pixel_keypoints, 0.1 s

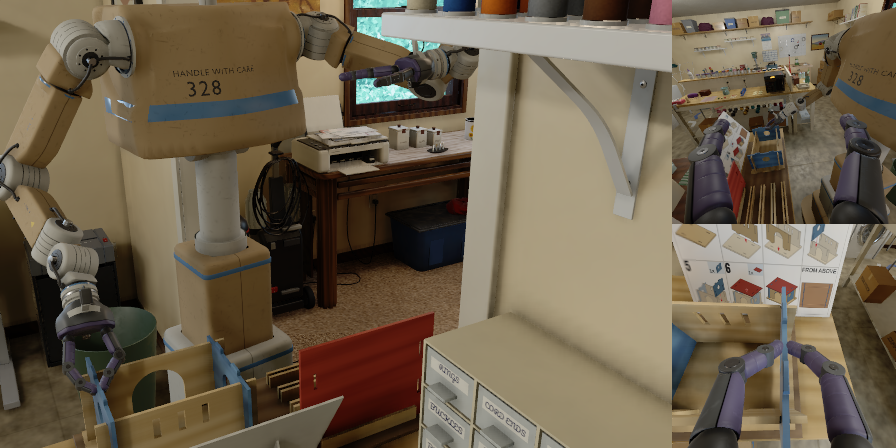R -384 259 1049, 36 80 -47, -89 14 -44, 0, tips 0 -7 145, 0 8 146. L 51 -277 1248, -90 26 -34, -41 -27 87, 126, tips 0 75 146, 0 -74 147. Base. Camera 777, 0 -94 -35

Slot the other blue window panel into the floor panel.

R251650505t500524486i500463474 L579267500509279500543288500 B500500500
